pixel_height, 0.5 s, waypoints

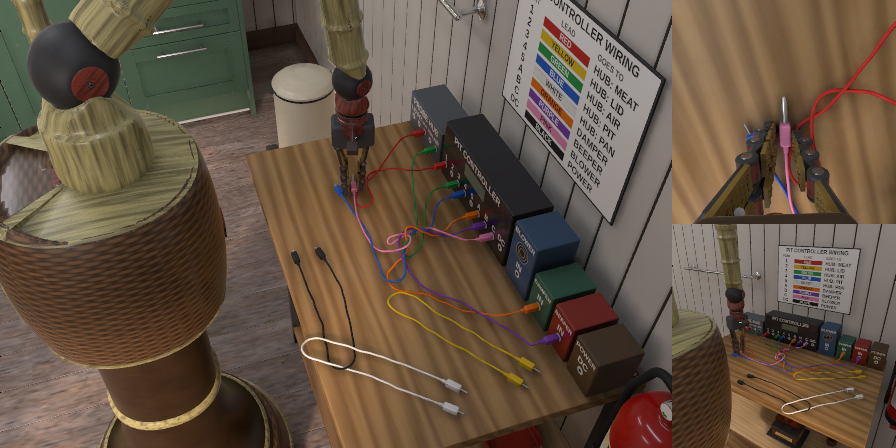R 12 1063 1184, 0 100 0, 100 0 3, 18. Base. Camera 1088, -2 71 70, 100 3 0

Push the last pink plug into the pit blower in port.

R352184024500500500482 B500500500
